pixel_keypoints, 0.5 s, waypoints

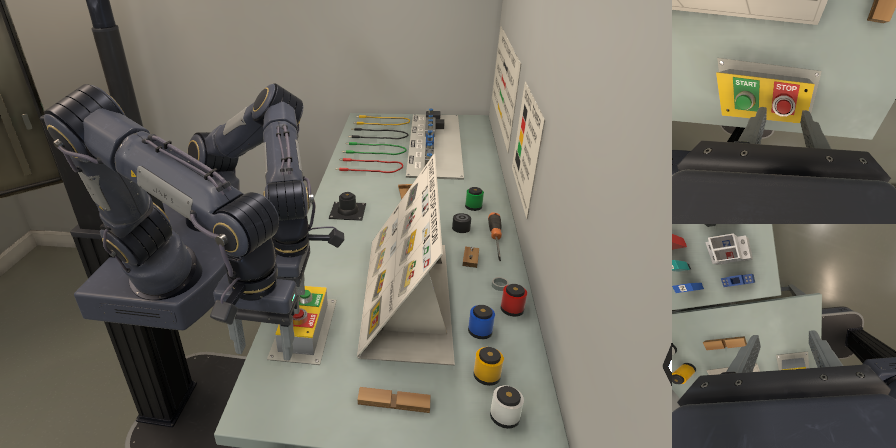R -112 191 789, 3 85 52, -98 -8 19, 67. L -79 149 1024, 4 85 52, -14 52 -84, 47. Base. Camera 769, -4 -85 -52

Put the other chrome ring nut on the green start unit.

R418591500 L454529494465618497454588494
